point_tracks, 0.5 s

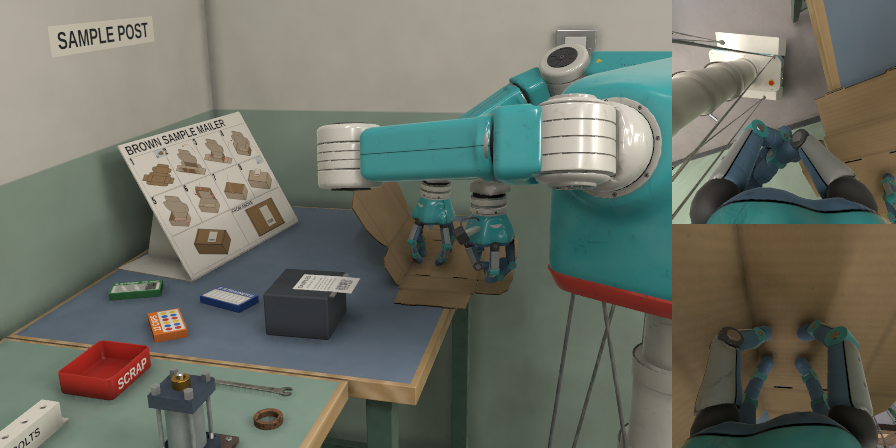R 193 64 1568, -3 95 31, 48 29 -83, 40, tips 0 -26 123, 28 0 122, 0 27 122, -27 0 123. L 262 103 1312, 5 97 23, -100 7 -5, 0, tips 0 -25 79, -14 0 92, 0 1 108, -98 0 106. Base. Camera 554, -4 -95 -30
0: (433.9, 198.1, 1.530)
1: (421.2, 249.9, 1.593)
2: (438.4, 259.5, 1.543)
3: (0.000, -0.026, 0.123)
4: (0.028, 0.000, 0.122)
5: (0.000, 0.027, 0.122)
6: (-0.027, 0.000, 0.123)
10: (487.8, 215.0, 1.285)
11: (482.7, 283.9, 1.312)
12: (494.3, 283.1, 1.313)
13: (0.000, -0.025, 0.079)
14: (-0.014, 0.000, 0.092)
15: (0.000, 0.001, 0.108)
16: (-0.098, 0.000, 0.106)
base: (0.000, 0.000, 0.000)

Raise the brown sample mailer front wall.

0: (434.4, 203.5, 1.534)
1: (421.2, 254.9, 1.596)
2: (438.3, 264.7, 1.546)
4: (0.025, 0.000, 0.124)
5: (0.000, 0.026, 0.123)
10: (542.6, 216.2, 1.333)
11: (538.1, 283.7, 1.353)
12: (548.7, 282.5, 1.356)
13: (0.000, -0.023, 0.085)
14: (-0.018, 0.000, 0.082)
15: (0.000, 0.012, 0.095)
